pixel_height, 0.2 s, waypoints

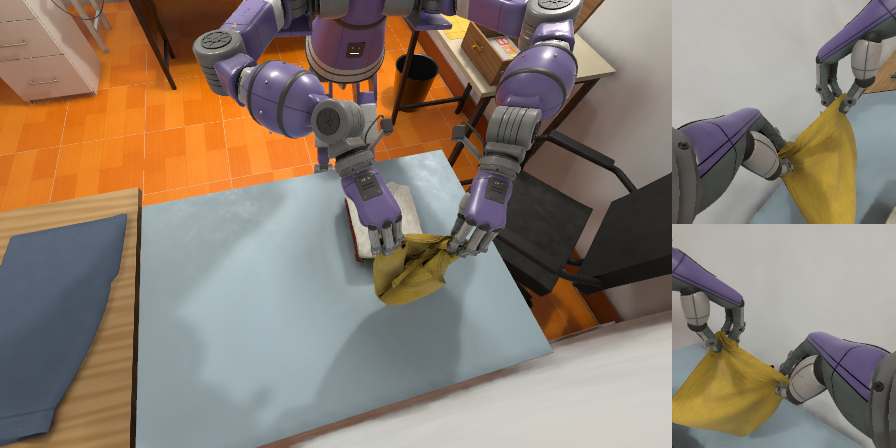R 110 505 243, 24 92 -31, 31 -37 -88, 2, tips 15 40 124, 22 58 125, 4 57 125, -13 52 122. L 238 521 248, -21 92 -33, 23 37 90, 3, tips 16 -39 124, 21 -57 125, 4 -57 125, -13 -52 122. Base. Camera 758, 3 88 48, 100 -4 0

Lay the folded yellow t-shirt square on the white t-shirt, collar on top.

R385246241500501500498t501510497i499492497m501497498r500500500 L452249225500500500497t500495499i500503499m500501500r500500500 B500500500
